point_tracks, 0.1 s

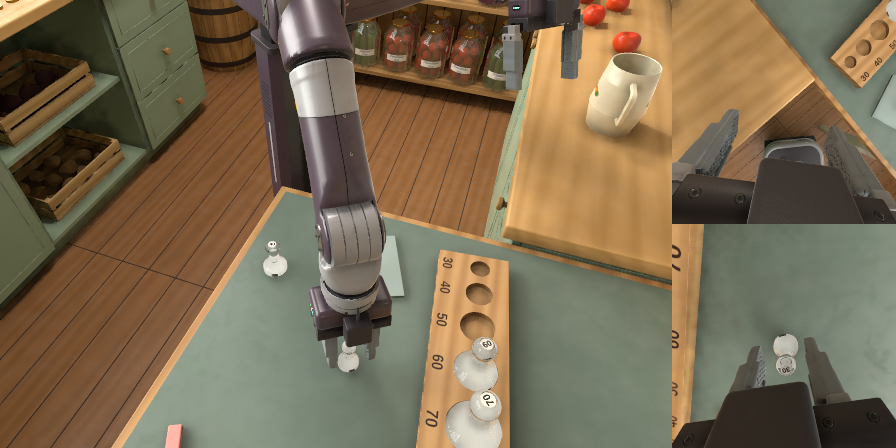R 19 175 681, 2 74 67, -97 17 -16, 44. L 330 -237 789, 14 91 39, -94 24 -23, 94. Camera 657, 0 -69 -73
0: (349.1, 294.1, 0.600)
1: (371.2, 344.8, 0.686)
2: (326.6, 354.7, 0.675)
10: (543.0, -6.6, 0.742)
11: (510.3, 81.5, 0.776)
12: (570.8, 69.3, 0.802)

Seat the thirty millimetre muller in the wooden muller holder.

0: (348.8, 296.5, 0.604)
1: (371.0, 347.0, 0.690)
2: (326.5, 356.8, 0.679)
10: (542.9, -6.7, 0.742)
11: (510.2, 81.3, 0.776)
12: (570.7, 69.2, 0.802)
